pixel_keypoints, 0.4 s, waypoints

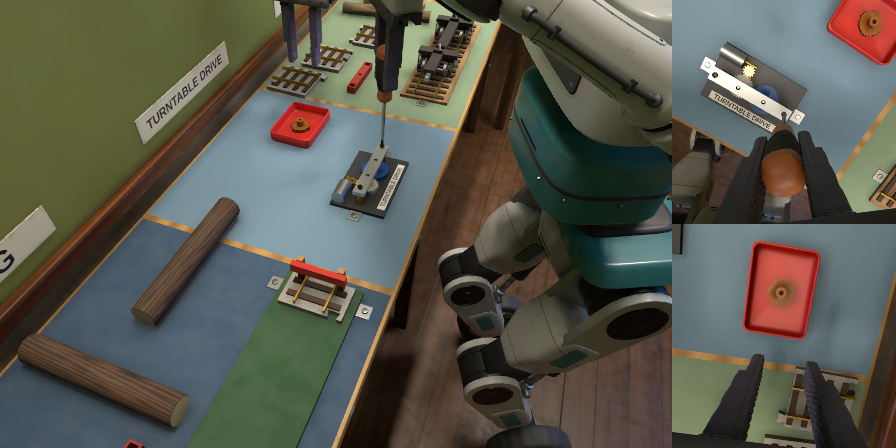R -65 -344 1038, 2 68 73, -93 -26 26, 40. L 85 -250 860, 1 68 73, -30 -70 65, 29. Base. Camera 1455, -2 -68 -73

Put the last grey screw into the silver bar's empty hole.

R464162501481254500454247501 L552180503552280491545288515 B500500500
